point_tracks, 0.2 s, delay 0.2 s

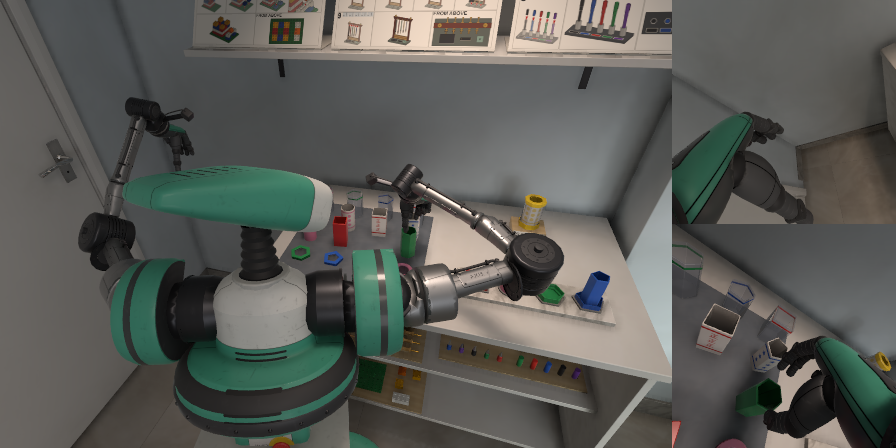R 217 -8 1102, 5 81 59, 46 -54 71, 53, tips 15 13 125, 24 80 125, 6 81 126, -10 40 66, -22 39 59. L -466 -196 1149, 5 81 59, 1 59 -81, 96, tips 15 12 123, 21 -106 124, 4 -106 125, -13 -107 122, -28 -104 102. Base. Camera 784, -5 -81 -59
0: (411.5, 184.9, 1.032)
1: (404.7, 227.1, 1.077)
2: (412.6, 213.9, 1.128)
3: (0.015, 0.013, 0.125)
4: (0.024, 0.080, 0.125)
5: (0.006, 0.081, 0.126)
6: (-0.010, 0.040, 0.066)
7: (-0.022, 0.039, 0.059)
10: (171.2, 121.2, 1.079)
11: (176.9, 167.9, 1.103)
12: (188.9, 150.9, 1.196)
13: (0.015, 0.012, 0.123)
14: (0.021, -0.106, 0.124)
15: (0.004, -0.106, 0.125)
16: (-0.013, -0.107, 0.122)
17: (-0.028, -0.104, 0.102)
base: (0.000, 0.000, 0.000)

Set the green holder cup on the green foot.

0: (411.5, 186.2, 1.034)
1: (404.6, 228.3, 1.078)
2: (412.8, 215.0, 1.130)
4: (0.024, 0.081, 0.125)
7: (-0.021, 0.039, 0.059)
10: (171.2, 121.3, 1.079)
11: (176.9, 168.0, 1.103)
12: (189.0, 150.9, 1.197)
